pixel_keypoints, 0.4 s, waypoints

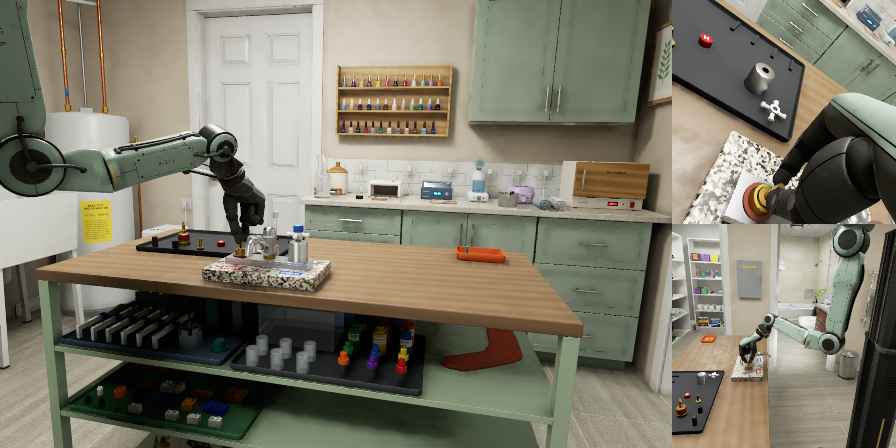R -240 31 1101, -3 98 17, 35 -15 93, 0, tips 19 46 148, 22 69 150, 9 54 76, -13 51 68. Base. Camera 1143, 2 -99 -17

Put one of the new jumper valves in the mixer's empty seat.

R405451501403523501407521501t501509498i501492497m500500500r500499500 B500500500
